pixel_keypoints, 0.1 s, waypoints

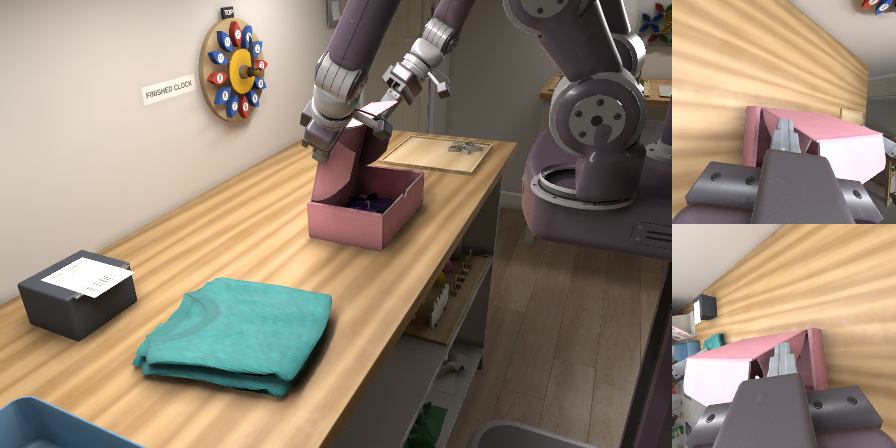R 86 -224 1183, -61 78 13, 34 10 94, 0. L -27 -126 990, -16 40 90, 45 -79 43, 0. Base. Camera 492, -3 -90 -43

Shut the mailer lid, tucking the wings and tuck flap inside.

R585294494549359493552363493 L512357499504405501498420499 B500500500
